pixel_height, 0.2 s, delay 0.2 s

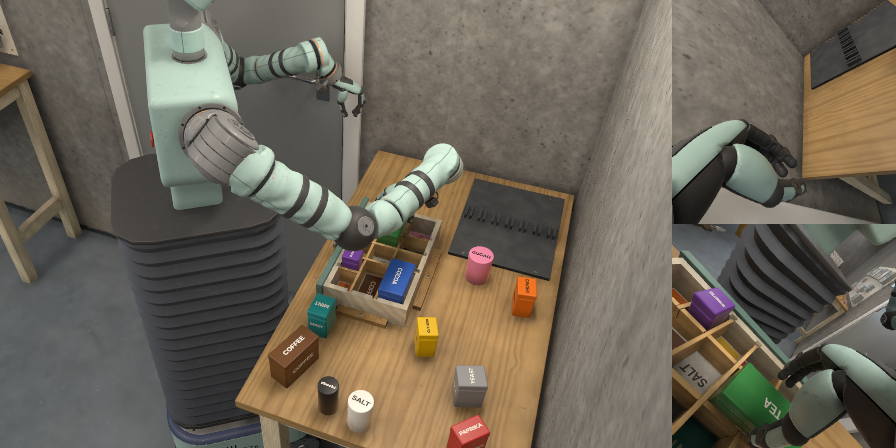R 152 1034 1157, 1 100 1, -93 1 37, 56, tips 12 3 105, 18 71 106, 4 71 105. L 46 949 1481, 0 100 0, -97 0 -25, 13, tips 13 -26 105, 18 -52 106, 3 -52 105. Base. Camera 1136, 0 68 74, 100 -1 0

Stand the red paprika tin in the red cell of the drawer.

R405238112500547501521t500492500i500513500m500512500 L350112187500500500501t500500500i500501500 B500500500
